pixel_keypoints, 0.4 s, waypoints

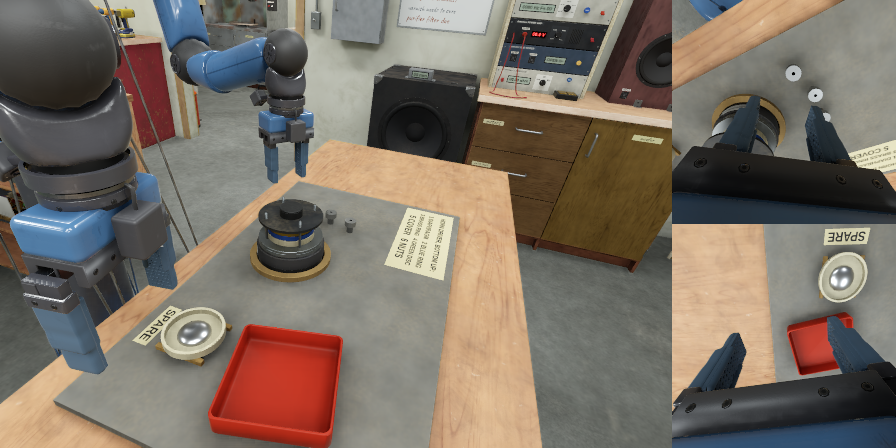R -192 81 337, -7 85 52, 18 -50 85, 94. L -100 -105 744, -6 85 52, 82 -26 52, 53. Base. Camera 1287, 7 -85 -52

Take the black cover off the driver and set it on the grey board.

R257458499 L455347350473442363434451365 B500500500
